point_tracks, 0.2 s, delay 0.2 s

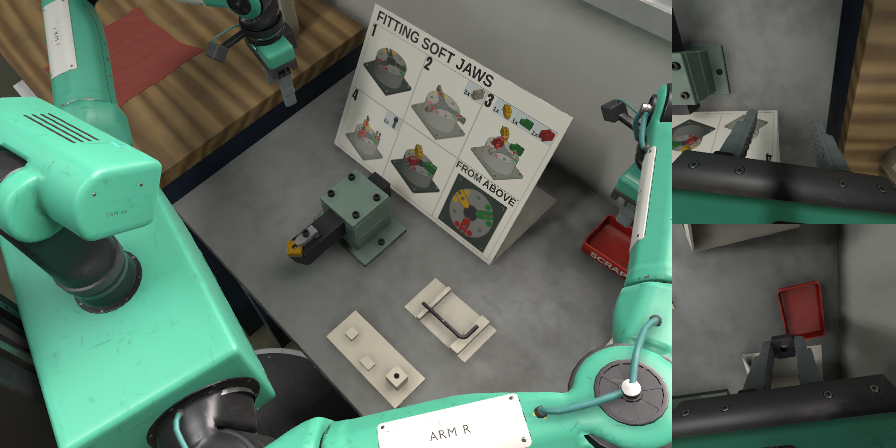R 445 -19 863, 13 52 84, 75 -61 27, 25. L -100 -246 1037, 13 53 84, -50 -70 52, 60. Base. Camera 944, -13 -52 -84
0: (659.4, 161.1, 0.762)
1: (622.4, 219.3, 0.857)
2: (640.5, 201.3, 0.869)
10: (264.2, 32.9, 0.936)
11: (270.0, 74.1, 1.058)
12: (290.0, 99.5, 1.016)
base: (0.000, 0.000, 0.000)

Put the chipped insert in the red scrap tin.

0: (650.5, 187.7, 0.828)
1: (624.7, 231.6, 0.929)
2: (632.6, 223.5, 0.933)
